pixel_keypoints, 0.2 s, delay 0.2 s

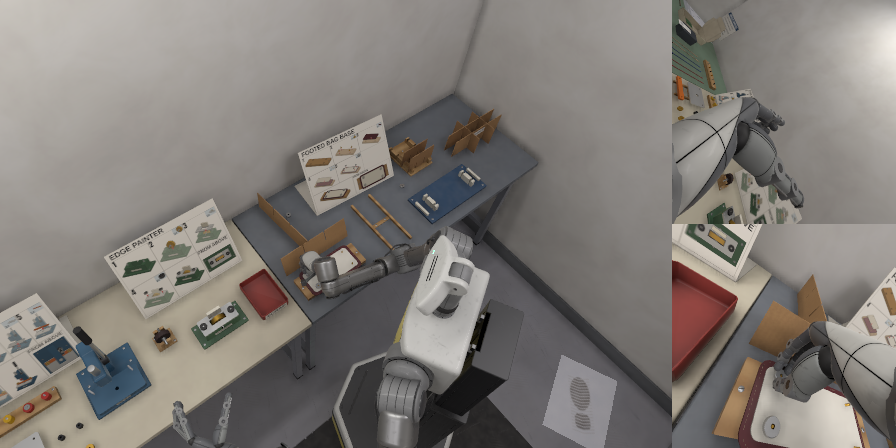R -109 191 1887, -5 55 84, -47 -75 46, 10, tips 16 37 134, 26 62 134, 6 65 136, -11 45 61. L -326 440 1187, -18 -91 37, 98 -14 12, 104, tips 9 10 133, 25 -112 135, 7 -113 135, -11 -113 131. Base. Camera 1735, 4 -54 -84

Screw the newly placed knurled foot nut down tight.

R471549500472574502471569499t502526490i498491496m500484492r500501499 L371842500393756500342770500 B500500500
